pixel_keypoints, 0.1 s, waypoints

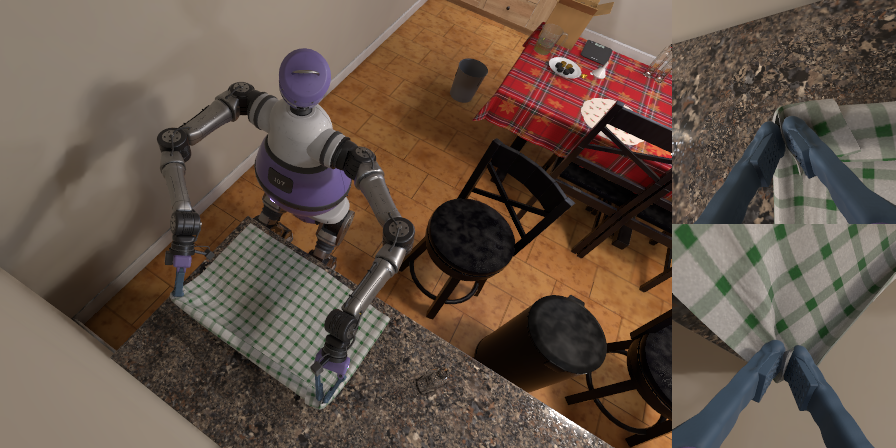R -472 202 1190, -16 97 16, 40 21 -89, 2. L -34 467 1080, -23 96 17, -94 -26 23, 2. Camera 1249, 11 -53 -84

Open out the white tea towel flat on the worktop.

R342567516337622514337625520 L486720518475777517479779518
